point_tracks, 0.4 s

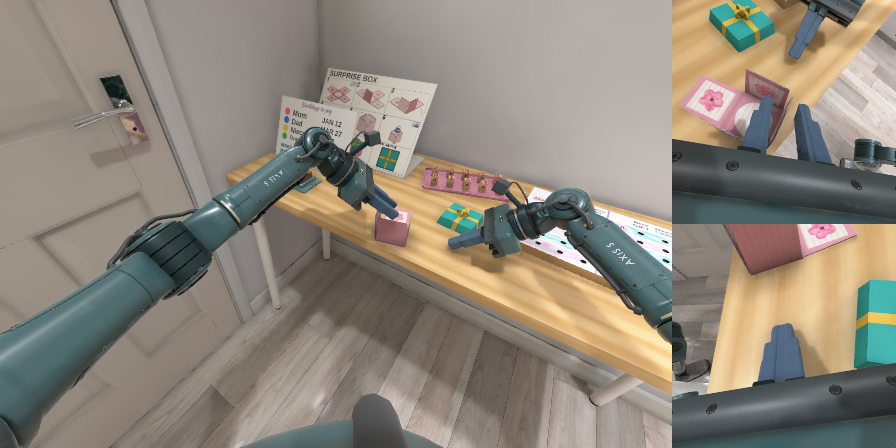R 268 43 620, -68 33 65, 40 -59 71, 0. L 118 -33 591, 77 53 36, -7 62 -78, 24. Base. Camera 453, 0 -77 -64
0: (513.0, 224.7, 0.542)
1: (453.6, 244.8, 0.613)
2: (454.4, 239.2, 0.627)
10: (347.7, 174.7, 0.548)
11: (391.0, 213.8, 0.574)
12: (389.1, 201.9, 0.608)
base: (0.000, 0.000, 0.000)

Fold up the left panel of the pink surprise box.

0: (512.9, 224.6, 0.542)
1: (453.6, 244.8, 0.613)
2: (454.4, 239.0, 0.627)
10: (358.1, 179.0, 0.527)
11: (400.7, 213.4, 0.574)
12: (392.6, 202.1, 0.608)
